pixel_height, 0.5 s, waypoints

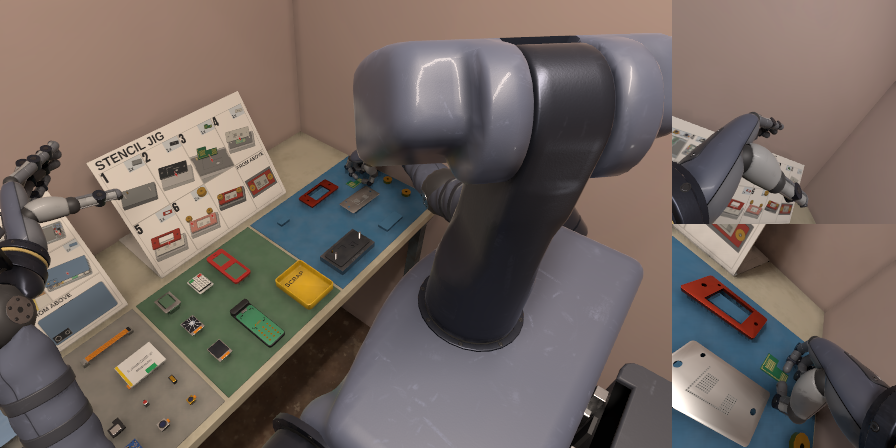R 70 828 1020, -1 100 2, -77 -2 64, 6, tips 18 31 107, 18 61 108, 6 44 68, -9 40 60, -21 39 55. L -354 383 491, 49 9 87, 82 29 -49, 96, tips 15 12 123, 21 -106 124, 4 -106 125, -13 -107 122, -28 -104 102. Base. Camera 824, 0 70 71, 100 0 0

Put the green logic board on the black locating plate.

R359174019500500500494t499502498i501494498m500501497r499502497l500502497 L081172441 B500500500
